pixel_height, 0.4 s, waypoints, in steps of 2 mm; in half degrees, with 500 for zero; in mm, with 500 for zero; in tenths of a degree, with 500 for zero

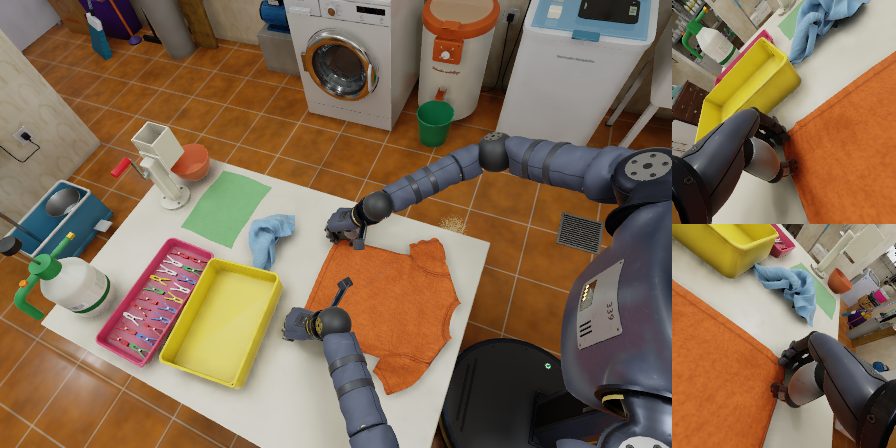R -100 983 559, 0 100 0, -94 0 33, 30, tips 15 24 124, 21 68 126, 4 69 125, -13 70 121, -27 72 109. L -192 983 308, 0 100 0, 92 0 -40, 30, tips 15 -24 124, 21 -69 125, 4 -69 125, -13 -70 121, -28 -72 109. Base. Camera 1879, -10 84 53, 99 12 0

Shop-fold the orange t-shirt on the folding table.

R339239447500500499501t499501501i500503500m500500500r500500500l500500500 L303327447500500500501t500500500i500498500m500500500r500500500l500500500
